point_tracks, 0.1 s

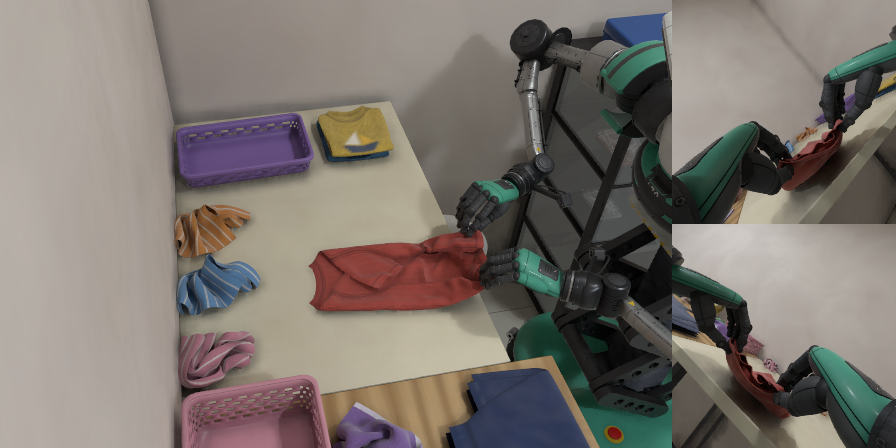R 280 15 1344, -61 79 10, -50 -28 -82, 1, tips 15 36 125, 20 53 126, 4 52 126, -13 47 122, -28 49 109. L 298 98 1257, -72 27 64, 60 71 37, 0, tips 16 -40 123, 21 -56 125, 4 -55 125, -13 -51 121, -27 -53 109. Base. Camera 1772, 0 -72 -69
0: (506.4, 184.1, 1.332)
1: (471.6, 231.4, 1.353)
2: (468.3, 228.7, 1.335)
3: (0.015, 0.036, 0.125)
4: (0.020, 0.053, 0.126)
5: (0.004, 0.052, 0.126)
6: (-0.013, 0.047, 0.122)
7: (-0.028, 0.049, 0.109)
10: (545.5, 258.6, 1.180)
11: (490.9, 277.0, 1.260)
12: (485.5, 269.9, 1.253)
13: (0.016, -0.040, 0.123)
14: (0.021, -0.056, 0.125)
15: (0.004, -0.055, 0.125)
16: (-0.013, -0.051, 0.121)
17: (-0.027, -0.053, 0.109)
base: (0.000, 0.000, 0.000)

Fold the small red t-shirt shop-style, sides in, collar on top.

0: (502.9, 179.2, 1.323)
1: (467.5, 226.7, 1.343)
2: (464.4, 224.0, 1.326)
3: (0.017, 0.059, 0.117)
4: (0.019, 0.041, 0.121)
5: (0.004, 0.045, 0.123)
10: (541.3, 254.4, 1.170)
11: (486.3, 272.6, 1.250)
12: (481.0, 265.5, 1.243)
13: (0.017, -0.053, 0.118)
14: (0.020, -0.048, 0.122)
15: (0.005, -0.052, 0.123)
16: (-0.013, -0.052, 0.121)
